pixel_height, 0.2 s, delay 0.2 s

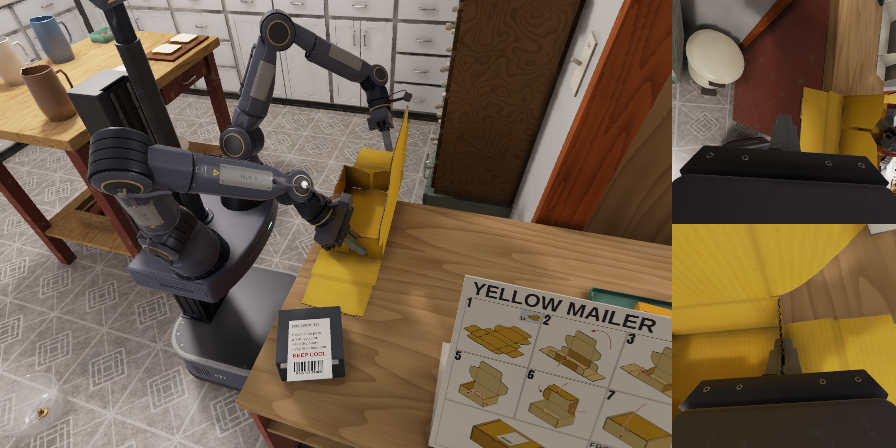R 27 677 609, 64 76 -9, -28 12 -95, 3. L 130 679 1002, 19 73 -66, -24 -61 -75, 0. Base. Camera 710, -4 70 71, 100 5 0

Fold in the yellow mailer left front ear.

R361247031498500500498 L387150049499499500500 B500500500
